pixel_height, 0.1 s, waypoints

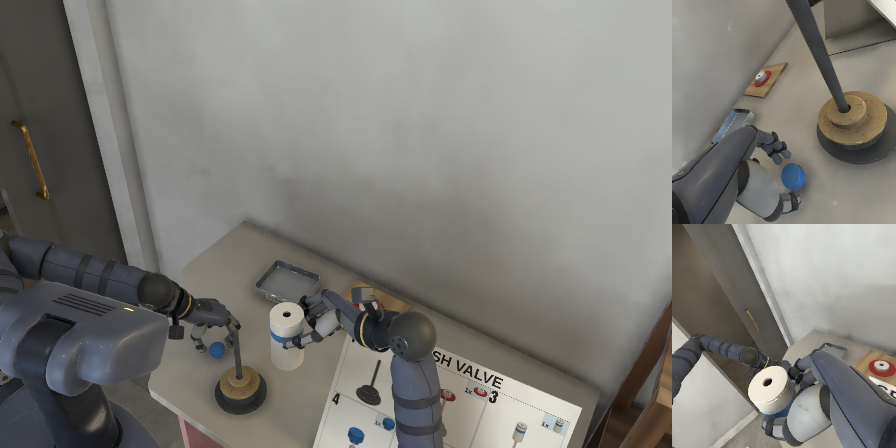R -44 747 646, -84 53 -9, -10 0 99, 32, tips 20 14 124, 14 78 125, 6 45 63, -10 43 56, -22 41 51. L -227 1040 849, 0 100 0, -91 0 -41, 42, tips 15 -18 124, 24 -75 125, 6 -76 125, -10 -43 59, -22 -41 53. Base. Camera 1078, 3 63 78, 100 -4 0

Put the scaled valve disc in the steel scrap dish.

R290328331500500500484t500520497i503481497m500500500r500500500l500500500 L214338056500500500503t500502500i500499500m500499500r500502505l501501505 B500500500
